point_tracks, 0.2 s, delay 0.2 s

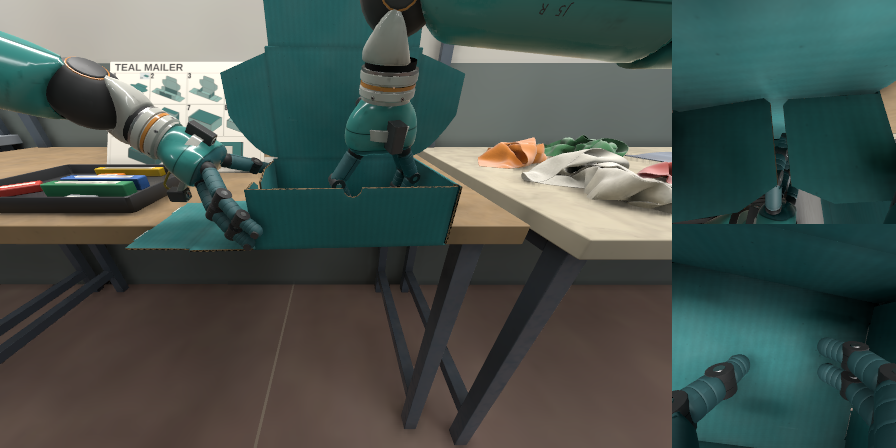R 55 -37 355, 0 72 70, 96 -19 20, 54, tips 0 -36 145, 12 35 147, -12 35 147. L -96 -36 340, 81 48 34, 1 -59 81, 126, tips 0 92 135, 12 -90 136, -12 -91 136. Base. Head 0 28. Camera 963, 0 -88 -47
0: (381.0, 121.6, 0.271)
1: (347.6, 203.8, 0.347)
2: (391.2, 195.8, 0.362)
3: (0.000, -0.036, 0.145)
4: (0.012, 0.035, 0.147)
5: (-0.012, 0.035, 0.147)
10: (190.4, 152.9, 0.299)
11: (281.4, 178.9, 0.399)
12: (257.9, 228.5, 0.281)
13: (0.000, 0.092, 0.135)
14: (0.012, -0.090, 0.136)
15: (-0.012, -0.091, 0.136)
base: (0.000, 0.000, 0.000)
head: (0.000, 0.490)

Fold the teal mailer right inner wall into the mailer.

0: (380.1, 138.2, 0.279)
1: (347.3, 214.8, 0.356)
2: (390.3, 206.5, 0.371)
3: (0.000, -0.037, 0.145)
5: (-0.012, 0.036, 0.147)
10: (190.5, 153.3, 0.299)
11: (281.4, 179.1, 0.399)
12: (258.0, 228.8, 0.281)
13: (0.000, 0.090, 0.136)
14: (0.012, -0.089, 0.136)
15: (-0.012, -0.090, 0.136)
